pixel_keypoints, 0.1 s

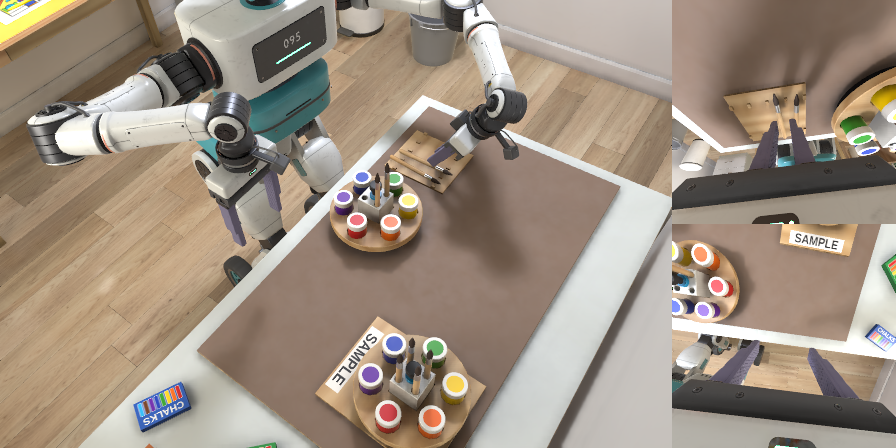R -149 -5 1068, 6 61 79, -61 65 -46, 90. L 239 -159 1325, -36 28 89, -62 65 -45, 21. Base. Camera 1790, -6 -61 -79

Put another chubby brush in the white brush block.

R410431500 L633374509597408507606392508 B500500500
